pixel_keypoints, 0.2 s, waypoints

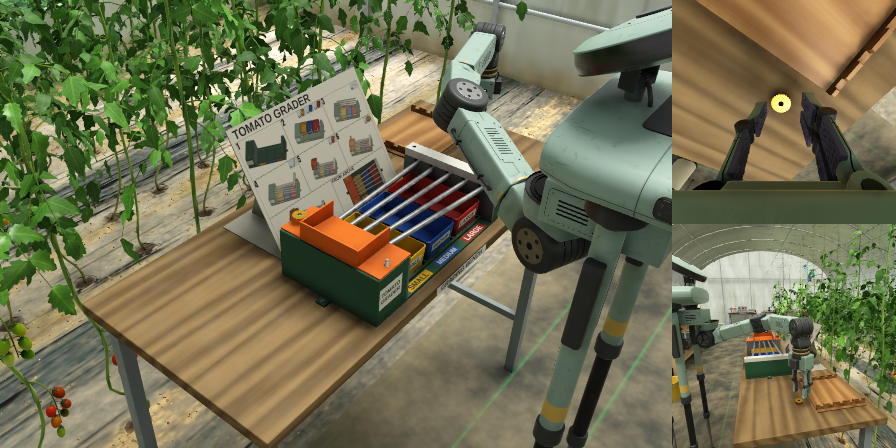R 379 -266 1881, -1 81 59, 12 -58 80, 44. Base. Camera 957, 0 -81 -59

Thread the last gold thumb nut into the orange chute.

R644295502639365502639347502 B500500500
